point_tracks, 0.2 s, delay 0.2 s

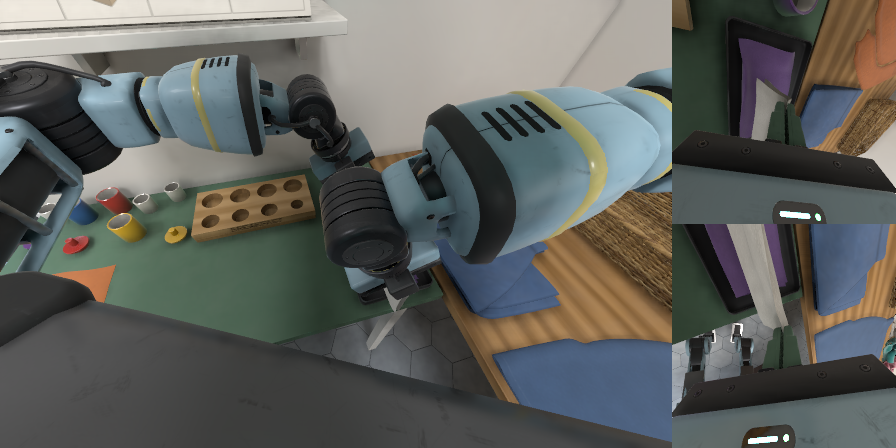R 112 92 365, 44 46 77, 86 -46 -21, 2. L 53 -81 500, 44 46 77, 86 -46 -22, 2. Base. Head 12 52. Camera 494, 0 -61 -79
0: (384.3, 252.7, 0.273)
1: (397.6, 281.9, 0.368)
2: (410.1, 276.4, 0.363)
10: (334.9, 148.1, 0.407)
11: (363.0, 184.2, 0.497)
12: (354.3, 189.1, 0.502)
base: (0.000, 0.000, 0.000)
head: (0.210, 0.909)

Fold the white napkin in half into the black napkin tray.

0: (415.8, 236.4, 0.293)
1: (425.1, 265.9, 0.387)
2: (436.1, 260.7, 0.382)
10: (358.5, 141.9, 0.427)
11: (383.7, 175.9, 0.516)
12: (375.8, 180.8, 0.521)
head: (0.208, 0.909)
